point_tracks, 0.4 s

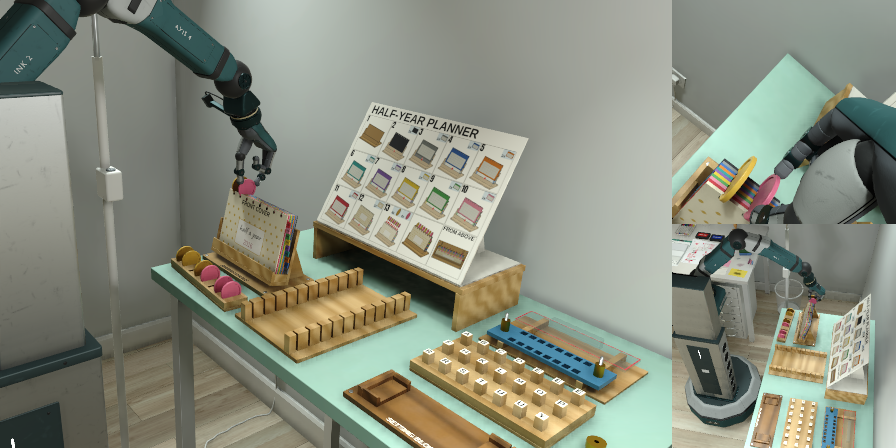R -189 -98 1445, -27 93 24, 73 4 69, 17, tips 15 23 124, 15 67 125, 6 43 69. Base. Camera 603, 5 -94 -34
0: (262.5, 125.8, 1.417)
1: (242.3, 177.8, 1.433)
2: (255.9, 179.2, 1.458)
3: (0.015, 0.023, 0.124)
4: (0.015, 0.067, 0.125)
5: (0.006, 0.043, 0.069)
base: (0.000, 0.000, 0.000)

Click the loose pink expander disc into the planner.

0: (261.6, 115.4, 1.404)
1: (240.5, 167.8, 1.419)
2: (255.7, 169.5, 1.447)
3: (0.015, 0.018, 0.124)
4: (0.015, 0.073, 0.125)
5: (0.006, 0.043, 0.070)
